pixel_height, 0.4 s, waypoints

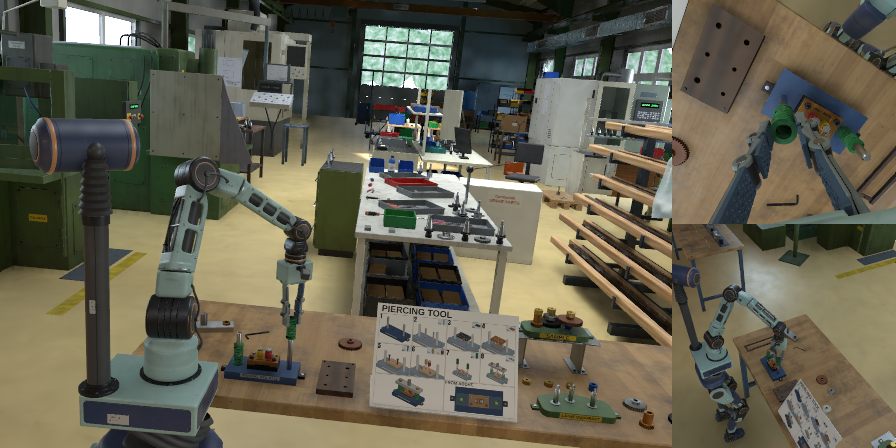R -81 712 1708, 0 100 -1, -76 0 -65, 29. Base. Camera 906, 2 23 97, 100 -8 0

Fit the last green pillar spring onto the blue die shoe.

R290330151500500500490 B500500500
